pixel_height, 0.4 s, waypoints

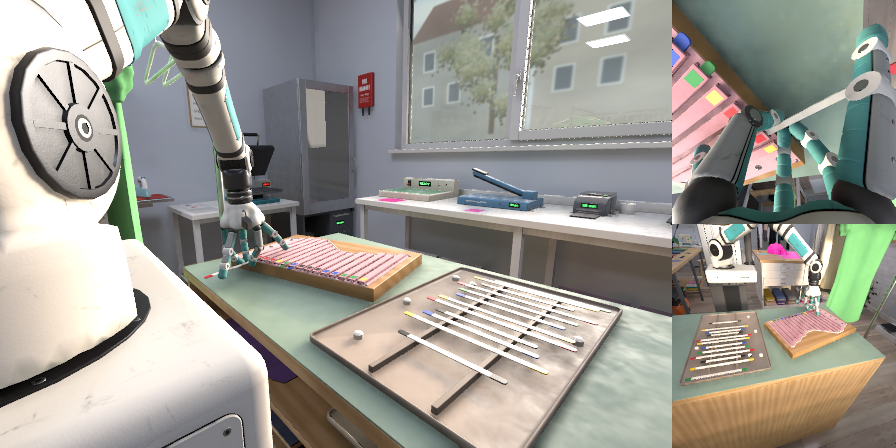R -229 258 800, 3 100 4, -84 0 54, 12, tips 0 -13 147, 104 -34 137, 9 12 147, -8 12 147, -106 -34 135. Base. Camera 299, 0 21 98, 100 2 0

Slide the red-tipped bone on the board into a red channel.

R247259040500500500503t500498500i503499497m502502500r499500500l497499498 B500500500
